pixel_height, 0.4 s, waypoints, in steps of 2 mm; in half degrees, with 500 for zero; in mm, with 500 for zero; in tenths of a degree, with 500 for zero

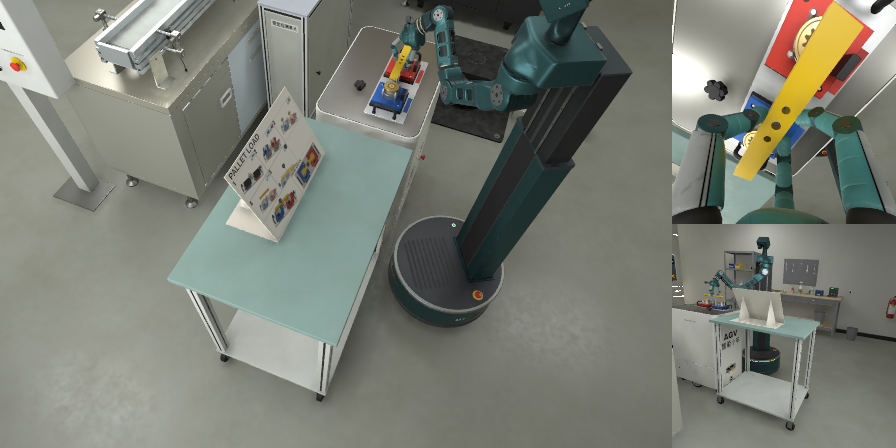R 326 1133 1532, -13 99 5, 93 14 -35, 34, tips 0 -31 153, 20 11 150, -20 11 150. Base. Camera 2128, 4 83 55, 100 -5 0

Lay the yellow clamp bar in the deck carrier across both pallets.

R403060495499500499485t500510497i494497498m505497498 B500500500
